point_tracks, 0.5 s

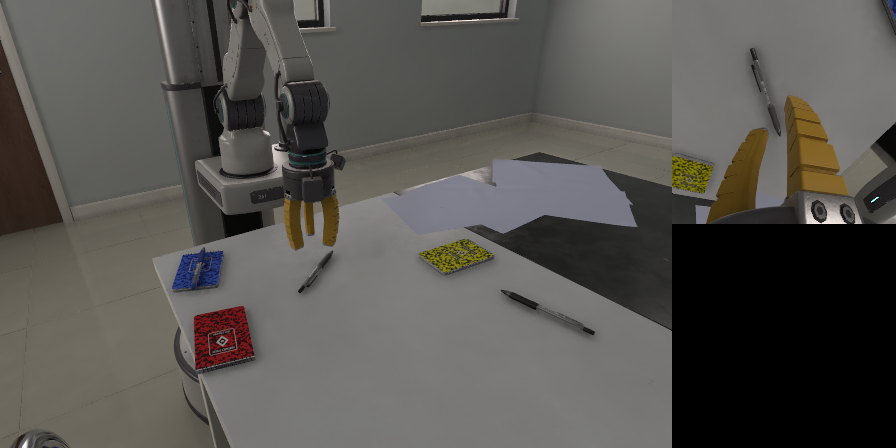R -43 29 779, 3 89 45, -94 -14 32, 44. Camera 1173, -3 -90 -44
0: (307.8, 176.9, 0.725)
1: (327.5, 241.2, 0.769)
2: (295.6, 236.1, 0.790)

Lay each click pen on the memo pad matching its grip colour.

0: (315.9, 180.8, 0.729)
1: (334.6, 245.0, 0.771)
2: (303.8, 239.5, 0.793)
